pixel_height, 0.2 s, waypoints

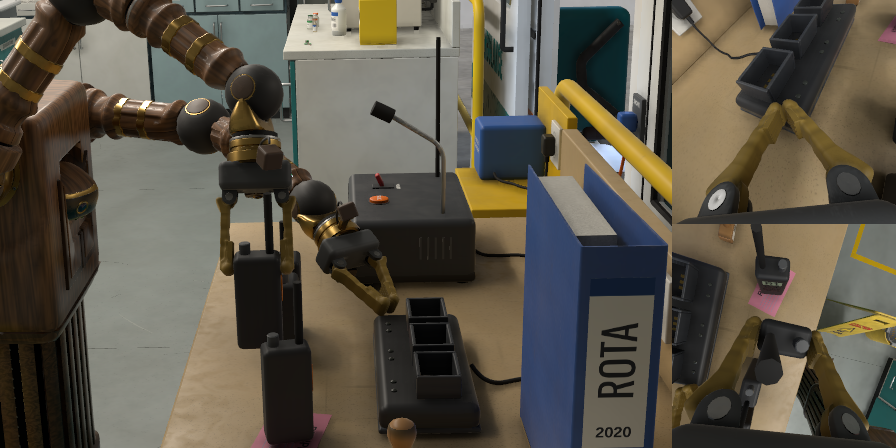R -106 451 1257, 1 91 -42, -100 -1 -3, 55. L 57 583 1444, 49 49 -72, -82 -1 -57, 0. Camera 640, -1 31 95, 100 2 0

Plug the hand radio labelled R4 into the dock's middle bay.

R277254196500477499491 L385302056500500500500
